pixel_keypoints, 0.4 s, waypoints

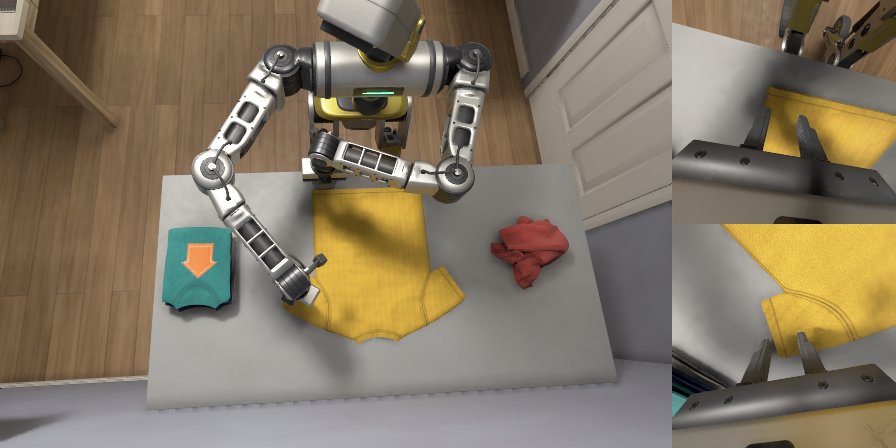R -100 178 1028, -4 26 97, 86 49 -9, 36. L -33 -113 1065, -3 26 97, 100 -4 5, 36. Base. Camera 1902, 4 -26 -96

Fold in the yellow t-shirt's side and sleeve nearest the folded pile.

R460592529454591526471607526 L483428568493450561474451561 B500500500
